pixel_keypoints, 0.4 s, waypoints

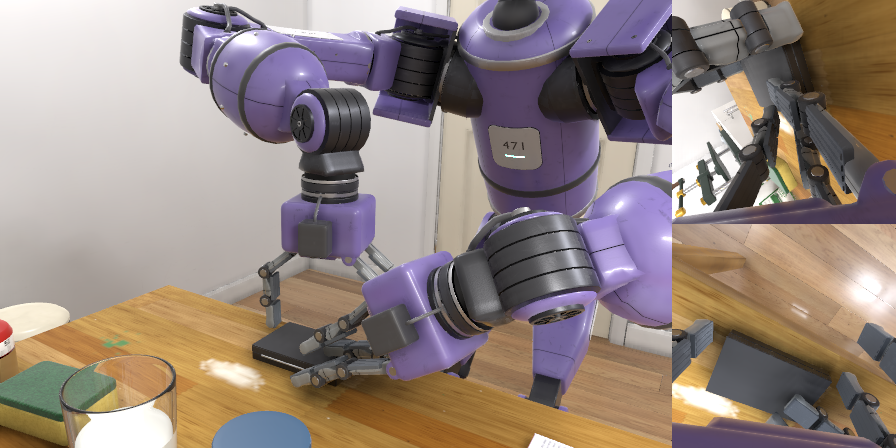R -8 129 670, -1 96 26, 96 8 -28, 128. L -13 133 578, -67 41 62, 39 90 -17, 12. Camera 312, 1 -96 -26

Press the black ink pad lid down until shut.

R494496498437630497552653499 L580606482501704480479627488
